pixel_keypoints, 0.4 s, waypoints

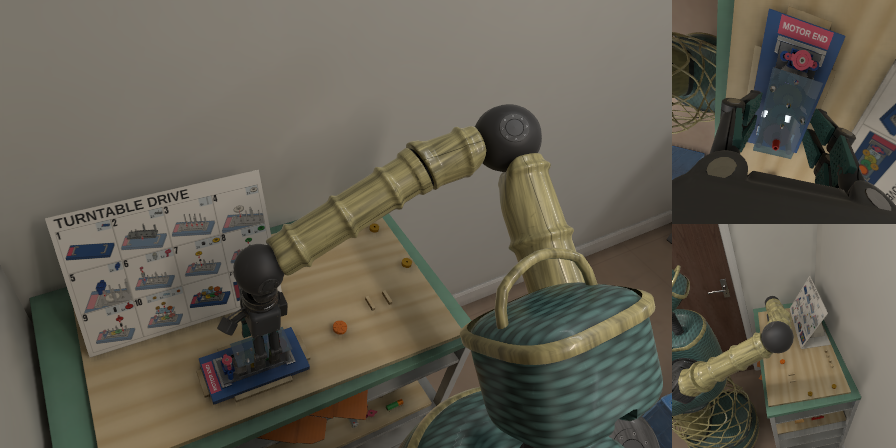R -150 238 1108, -9 70 71, -41 -67 61, 66. Camera 1059, 8 -70 -71

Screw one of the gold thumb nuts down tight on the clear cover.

R428594478435677480422625481
